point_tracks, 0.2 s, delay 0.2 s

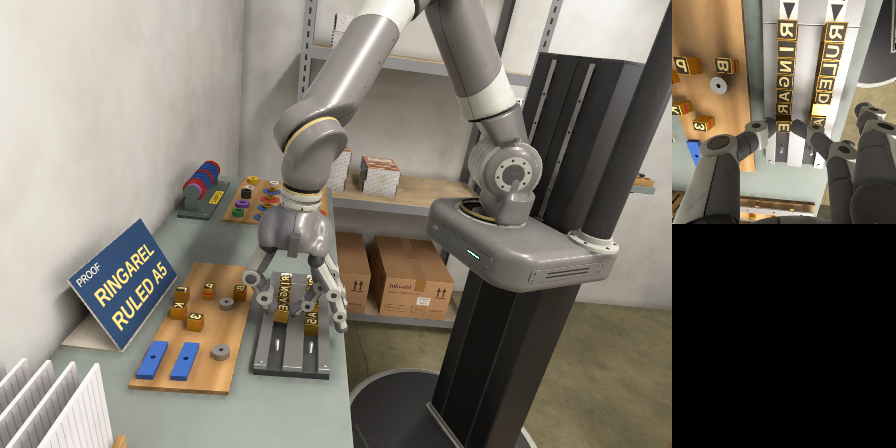R -85 130 701, -18 90 39, 98 15 10, 16, tips 0 -21 176, 30 100 174, 0 19 178, -30 96 176. Base. Camera 463, 13 -91 -39
0: (293.4, 237.2, 0.655)
1: (272.0, 300.7, 0.699)
2: (294.1, 303.6, 0.703)
3: (0.000, -0.021, 0.176)
4: (0.030, 0.100, 0.174)
5: (0.000, 0.019, 0.178)
6: (-0.030, 0.096, 0.176)
base: (0.000, 0.000, 0.000)

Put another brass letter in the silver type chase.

0: (293.1, 238.8, 0.657)
1: (276.2, 302.6, 0.702)
2: (289.4, 304.4, 0.705)
3: (0.000, -0.009, 0.171)
4: (0.030, 0.100, 0.175)
5: (0.000, 0.002, 0.172)
